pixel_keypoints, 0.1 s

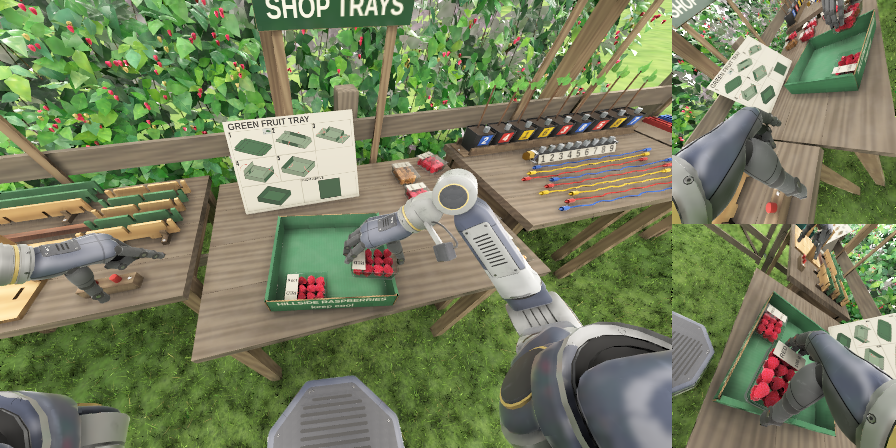R 90 85 534, 1 65 76, -100 -5 5, 96, tips 15 -16 121, 21 109 123, 4 107 125, -12 107 121, -28 101 104. L -420 105 463, 9 57 82, -63 67 -40, 72, tips 15 12 123, 15 -105 124, 6 -44 75, -10 -40 67, -22 -39 60. Base. Head -6 49. Camera 580, 0 -66 -75

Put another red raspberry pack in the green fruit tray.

R531516471549561484502565466t498507501i499491503m500495501r501497501 L237532500273603497319548503t500500500i500500500m500500501r500500500l501500499 B500500500 E500500
